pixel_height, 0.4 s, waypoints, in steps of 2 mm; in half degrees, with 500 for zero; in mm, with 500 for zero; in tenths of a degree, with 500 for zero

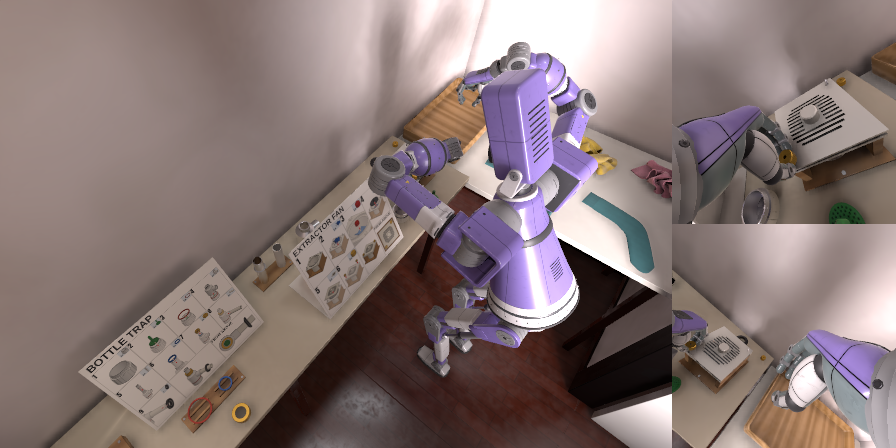R 457 913 1158, 0 100 0, -86 0 51, 27, tips 15 26 124, 24 68 125, 6 67 125, -10 40 66. L 279 1126 1002, 0 100 0, 84 0 -54, 17, tips 16 -30 124, 23 -63 125, 6 -62 125, -10 -41 58. Base. Camera 2097, -2 82 57, 100 2 0

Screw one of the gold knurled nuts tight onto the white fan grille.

R467101592500500500500t500500500r500500500 L414173486500596499485t500486496i499506498m500505498r500499499 B500500500
